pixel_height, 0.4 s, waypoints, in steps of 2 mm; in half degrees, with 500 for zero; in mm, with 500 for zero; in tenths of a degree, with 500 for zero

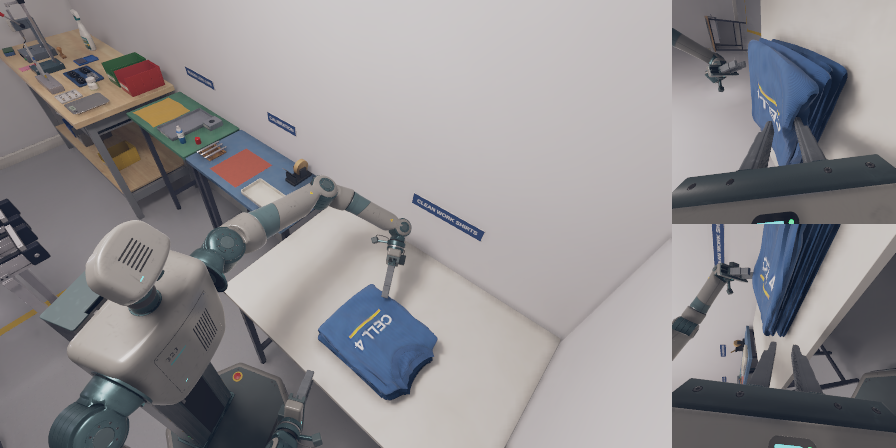R -84 1187 415, 23 39 89, -9 92 -38, 28. L 183 1169 711, -24 50 -83, 13 87 48, 39. Base. Camera 1276, 0 74 67, 100 0 0

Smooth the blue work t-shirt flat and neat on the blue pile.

R308378044 L388297054500500500500 B500500500
